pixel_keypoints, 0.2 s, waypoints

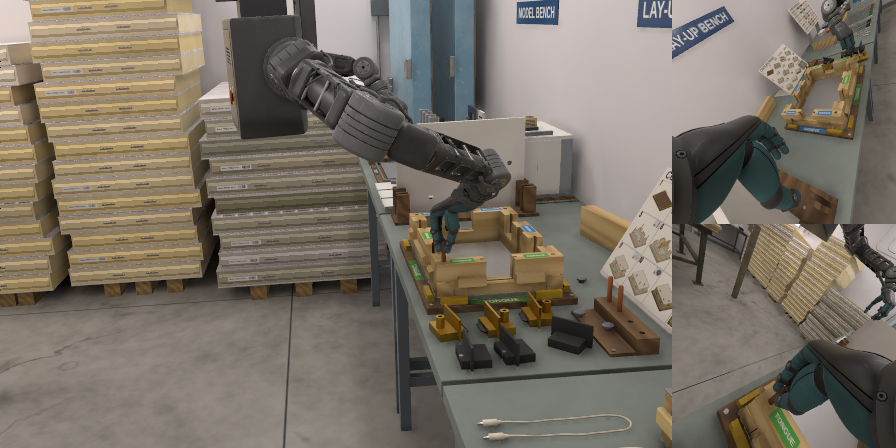R 246 50 1513, 1 94 33, -54 -28 80, 0, tips 15 39 124, 24 55 126, 6 53 125, -10 42 58. L 178 -281 2084, 6 95 30, -79 -14 60, 53, tips 15 -13 124, 23 -80 125, 6 -81 126, -10 -40 66. Base. Camera 657, -6 -95 -30

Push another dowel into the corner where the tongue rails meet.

R609468504611545502603540505t502507498i498493498m500498499r500500501 L554307500547364499564366501t500500500i500500500m500500500r500500500 B500500500
